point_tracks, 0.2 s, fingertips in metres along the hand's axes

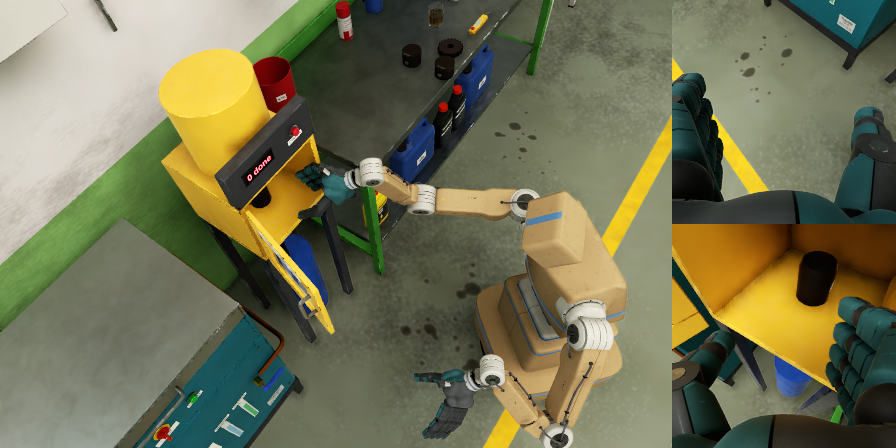R -99 -94 1682, -79 25 56, 9 -85 52, 112, tips 0 -71 180, 43 67 183, 14 67 183, -14 67 183, -43 67 183. L 307 596 1630, -62 58 53, -20 -77 61, 156, tips 0 97 180, 43 -93 183, 14 -93 183, -14 -93 183, -43 -93 183. Camera 2388, -14 -53 -84
0: (333.9, 185.2, 1.615)
1: (303.6, 211.8, 1.647)
2: (308.4, 180.0, 1.716)
3 thumb: (0.000, -0.071, 0.180)
4 index: (0.043, 0.067, 0.183)
5 middle: (0.014, 0.067, 0.183)
6 ring: (-0.014, 0.067, 0.183)
7 little: (-0.043, 0.067, 0.183)
10: (455.0, 388.8, 1.567)
11: (419.7, 377.6, 1.684)
12: (436.3, 430.6, 1.577)
13 thumb: (0.000, 0.097, 0.180)
14 index: (0.043, -0.093, 0.183)
15 middle: (0.014, -0.093, 0.183)
16 ring: (-0.014, -0.093, 0.183)
17 little: (-0.043, -0.093, 0.183)

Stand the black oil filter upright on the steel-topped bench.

0: (333.8, 185.2, 1.615)
1: (303.6, 211.8, 1.648)
2: (308.4, 180.0, 1.716)
10: (454.6, 390.5, 1.583)
11: (419.7, 379.3, 1.700)
12: (436.0, 431.8, 1.593)
